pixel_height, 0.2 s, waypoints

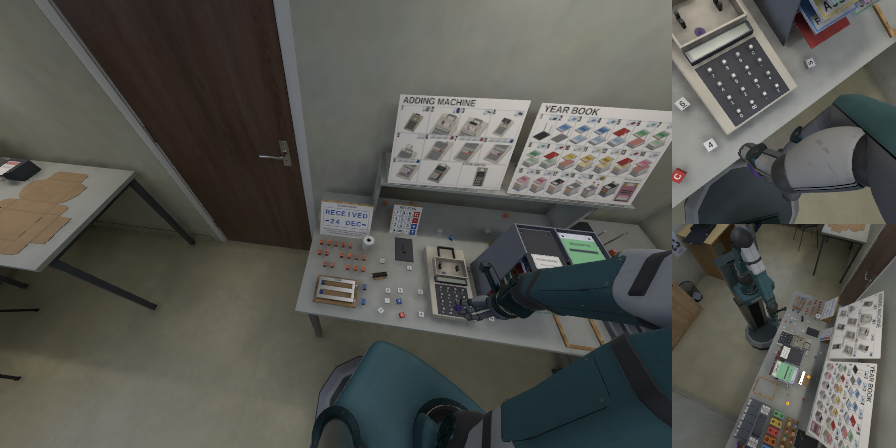R 371 688 173, -60 80 -5, 80 60 7, 0, tips 49 49 118, 21 48 122, 6 38 106. Base. Camera 916, 0 81 59, 100 0 0

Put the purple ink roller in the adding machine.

R458315207t499500500i500500499m500500500 B500500500
